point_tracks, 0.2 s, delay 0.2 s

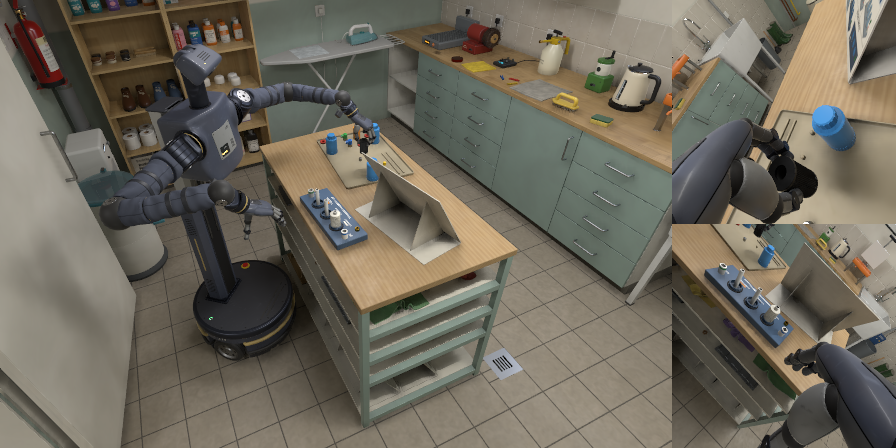R -234 14 1329, 5 77 63, 78 -43 46, 96, tips 15 -12 123, 21 106 124, 4 106 125, -13 107 122, -28 104 102. L 131 -381 1949, 5 77 63, -93 -19 32, 32, tips 15 -21 124, 24 -68 125, 6 -69 125, -10 -42 57, -22 -41 52. Base. Camera 1930, -5 -77 -63
0: (255.1, 196.7, 1.254)
1: (245.8, 235.3, 1.303)
2: (277.0, 219.6, 1.356)
3: (0.015, -0.012, 0.123)
4: (0.021, 0.106, 0.124)
5: (0.004, 0.106, 0.125)
6: (-0.013, 0.107, 0.122)
7: (-0.028, 0.104, 0.102)
10: (362.8, 117.5, 1.873)
11: (357.8, 140.8, 1.957)
12: (368.3, 142.2, 1.941)
13: (0.015, -0.021, 0.124)
14: (0.024, -0.068, 0.125)
15: (0.006, -0.069, 0.125)
16: (-0.010, -0.042, 0.057)
17: (-0.022, -0.041, 0.052)
base: (0.000, 0.000, 0.000)

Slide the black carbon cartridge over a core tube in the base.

0: (255.1, 196.6, 1.254)
1: (245.8, 235.3, 1.303)
2: (277.0, 219.5, 1.356)
10: (354.9, 124.1, 1.794)
11: (351.5, 148.1, 1.877)
12: (359.2, 149.5, 1.864)
13: (0.016, -0.039, 0.120)
14: (0.023, -0.060, 0.123)
15: (0.006, -0.059, 0.122)
16: (-0.011, -0.042, 0.056)
17: (-0.021, -0.042, 0.051)
